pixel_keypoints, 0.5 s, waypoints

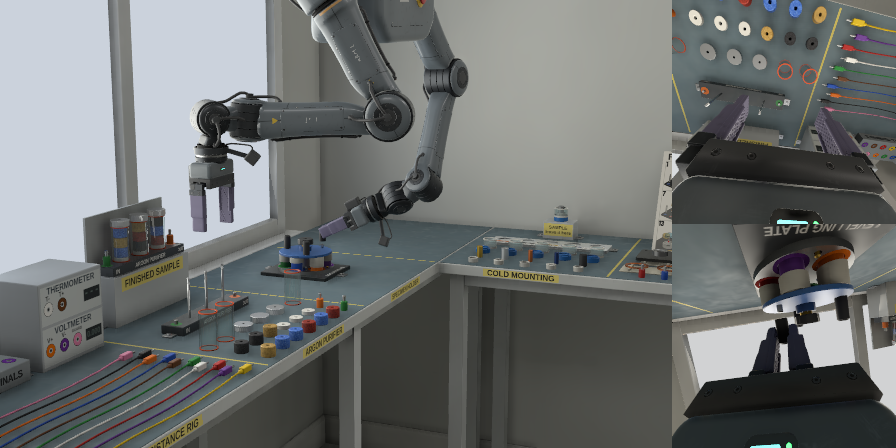R -25 18 2814, -87 40 28, -22 19 -96, 16. L -247 -6 2198, 1 98 19, -42 18 -89, 94. Base. Camera 662, -1 -98 -19

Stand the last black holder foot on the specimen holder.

R529486499490511499488514502 L376406500 B500500500
